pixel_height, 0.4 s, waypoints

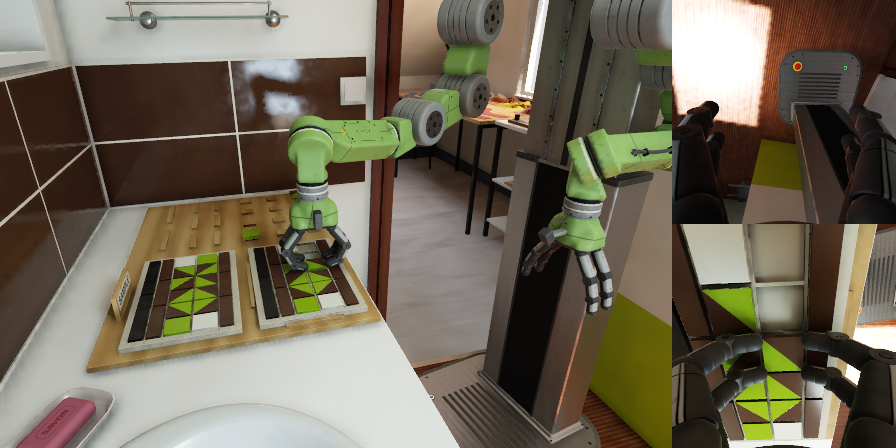R -49 432 759, 0 100 0, 97 0 23, 34, tips 18 -26 130, 18 24 130, -18 24 130, -18 -25 131. L 429 450 699, 0 100 0, -41 0 91, 126, tips 18 74 147, 18 -74 147, -18 -74 147, -18 74 147. Base. Camera 456, -1 41 91, 100 2 0

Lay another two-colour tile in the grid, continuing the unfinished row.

R315263027500500500513t500494500i500508500m500507500r500493500 L562284006500500500500 B500500500
